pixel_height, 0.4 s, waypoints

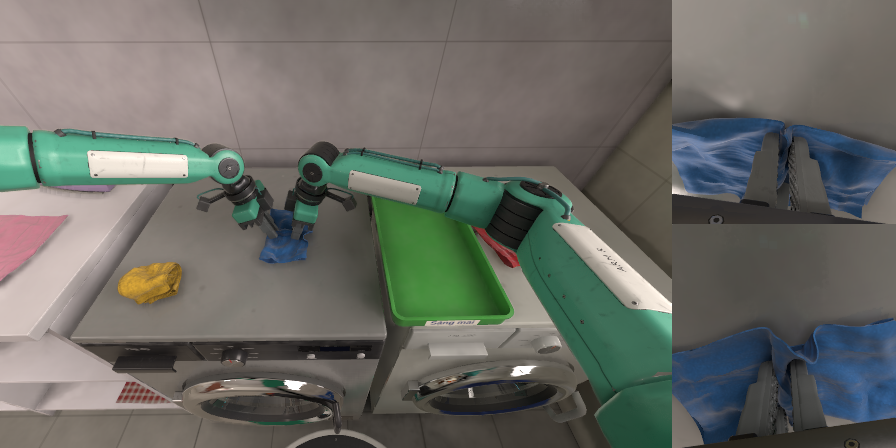R -99 494 466, -33 95 0, 1 1 -100, 11. L -159 495 469, 33 94 1, -2 0 100, 10. Base. Head 0 45. Camera 511, 0 71 71, 100 0 0

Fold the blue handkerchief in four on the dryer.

R296232012500500500494 L272232010499500500499 B500500500
